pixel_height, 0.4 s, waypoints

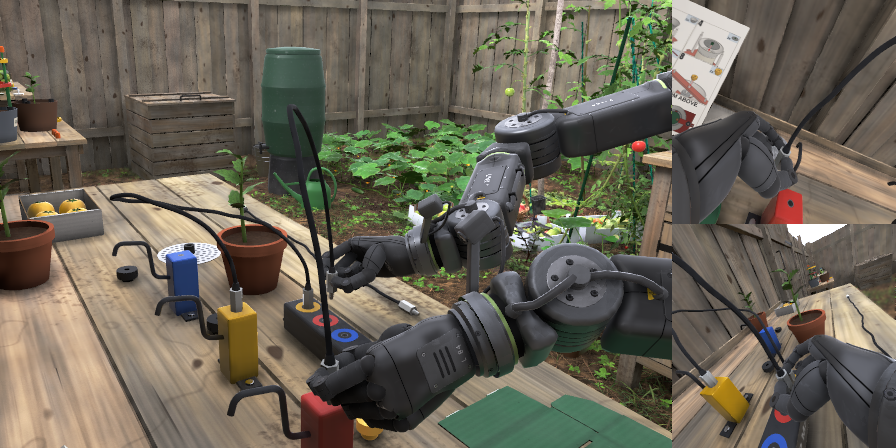R -7 305 688, -76 47 -44, -51 -2 86, 3, tips 15 28 91, 17 49 91, 5 38 52, -8 36 47, -18 35 42. L -8 260 408, -78 45 43, 49 1 87, 2, tips 14 -28 90, 15 -49 91, 6 -38 52, -9 -36 47, -18 -35 43. Base. Camera 391, 1 31 95, 100 -2 0

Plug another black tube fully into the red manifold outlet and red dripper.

R326283086501500499497t501510495i501491495m500499501r500500500l500500500 L321373132499501499498t501491496i502510494m500500500r500500500l500500500 B500500500
